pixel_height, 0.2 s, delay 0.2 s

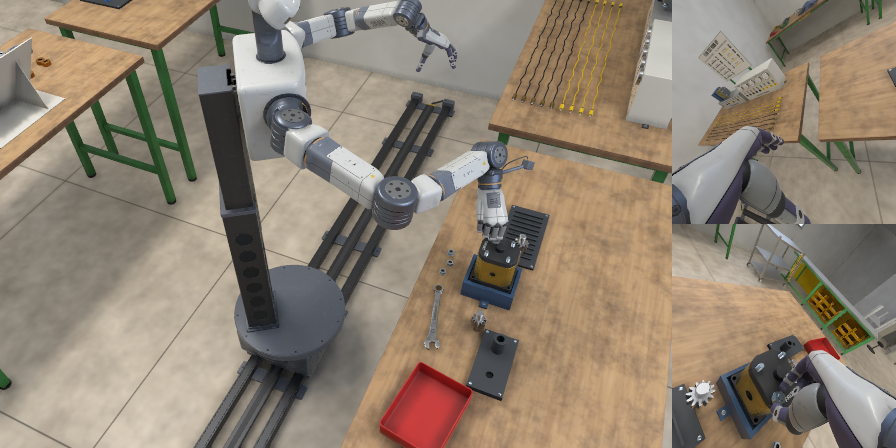R 385 1190 1069, 1 100 0, 5 0 -100, 9, tips 15 30 124, 15 65 125, 6 43 73, -10 41 66, -22 40 59. L 297 1075 1718, 0 100 0, -99 0 -17, 96, tips 15 12 123, 21 -106 124, 4 -106 125, -13 -107 122, -28 -104 102. Base. Camera 1372, -2 73 69, 100 3 0

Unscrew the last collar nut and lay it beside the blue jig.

R491234181500539502493t500505500i500495500m500500500r500500500l501500500 L435065298 B500500500
